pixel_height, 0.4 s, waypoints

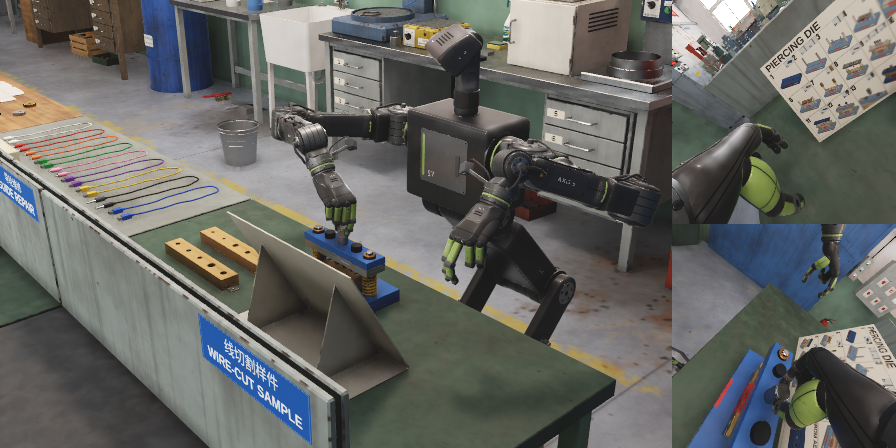R -6 772 1712, -1 100 1, 55 1 -83, 9, tips 14 30 124, 15 64 125, 7 45 63, -10 42 56, -22 42 51. L 239 730 1407, 0 100 0, 77 0 63, 68, tips 15 -5 124, 24 -88 126, 6 -89 125, -10 -40 66, -21 -39 59. Base. Camera 939, -1 41 91, 100 3 0

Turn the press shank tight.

R342228167499562499491t506536483i507466483m500500500r501499501l500500500 L465269210501501501499t500501500i500499500m500501500r500500500l500500500 B500500500
